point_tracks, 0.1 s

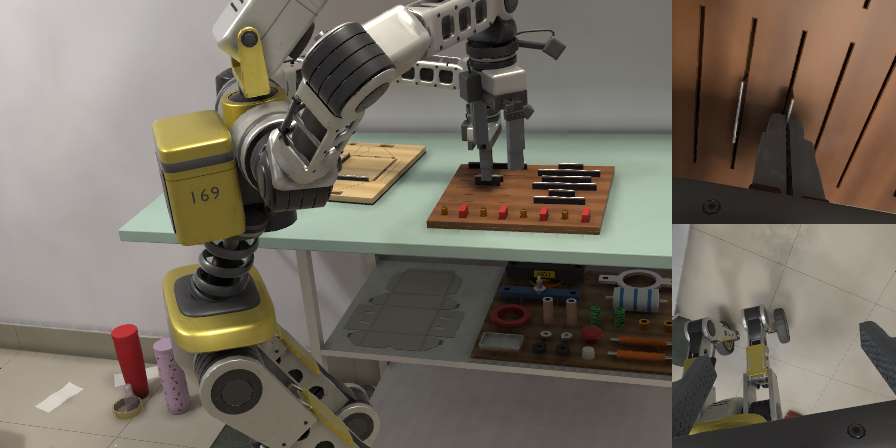R 226 -107 1348, 12 90 41, 25 37 -89, 110. L 312 -103 1995, 11 90 41, -34 43 -84, 1. Base. Camera 811, -12 -90 -41
0: (492.0, 62.9, 1.299)
1: (478.5, 132.9, 1.407)
2: (516.2, 161.0, 1.290)
10: (483.1, 118.0, 1.946)
11: (485.0, 175.0, 1.986)
12: (487.1, 171.1, 2.004)
base: (0.000, 0.000, 0.000)

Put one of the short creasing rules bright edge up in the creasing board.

0: (492.0, 63.1, 1.299)
1: (478.5, 133.1, 1.407)
2: (516.1, 161.3, 1.291)
10: (479.5, 111.3, 1.943)
11: (481.4, 168.4, 1.984)
12: (483.4, 164.7, 2.001)
